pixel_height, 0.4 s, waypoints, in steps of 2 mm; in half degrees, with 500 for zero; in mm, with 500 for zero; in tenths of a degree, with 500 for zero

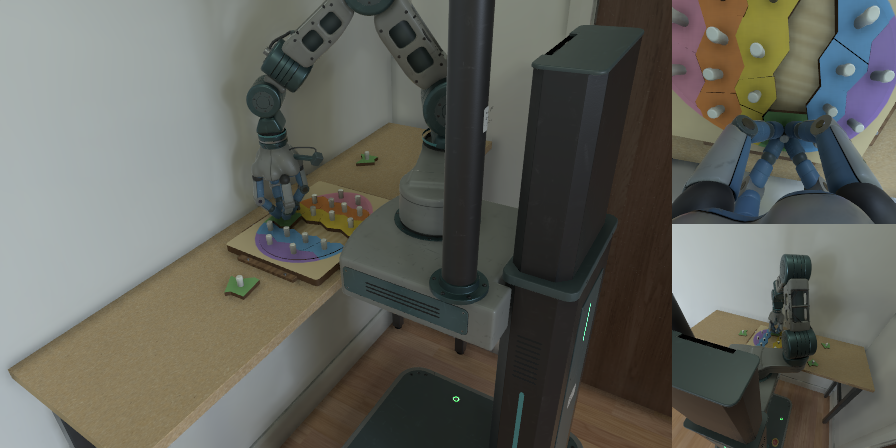R -164 611 1072, 0 100 0, -92 0 -38, 9, tips 0 -14 157, 15 0 157, 0 14 157, -13 0 157. Base. Camera 1454, -4 52 85, 100 8 0

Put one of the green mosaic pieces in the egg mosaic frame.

R282210420500499500491t500506498i490499495m500491495r510499494 B500500500
